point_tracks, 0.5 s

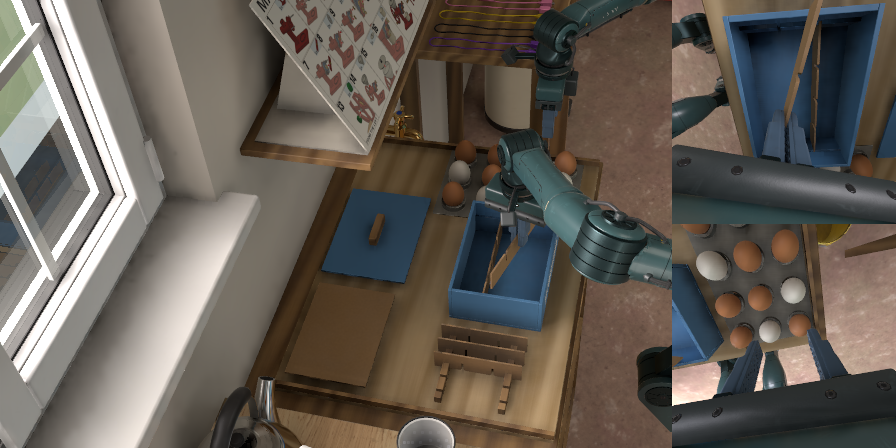R 410 -198 1870, 11 68 72, 27 -72 64, 53. L 324 24 1723, 12 68 72, -83 -33 45, 2. Base. Camera 1428, -11 -68 -72
0: (552.3, 69.9, 1.784)
1: (546.5, 132.4, 1.847)
2: (551.7, 107.5, 1.894)
10: (519.3, 188.3, 1.637)
11: (512.7, 234.4, 1.728)
12: (524.2, 238.6, 1.718)
base: (0.000, 0.000, 0.000)

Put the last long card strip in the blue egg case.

0: (552.3, 69.9, 1.784)
1: (546.5, 132.4, 1.847)
2: (551.6, 107.5, 1.894)
10: (518.8, 199.5, 1.670)
11: (512.5, 245.1, 1.759)
12: (523.6, 247.3, 1.753)
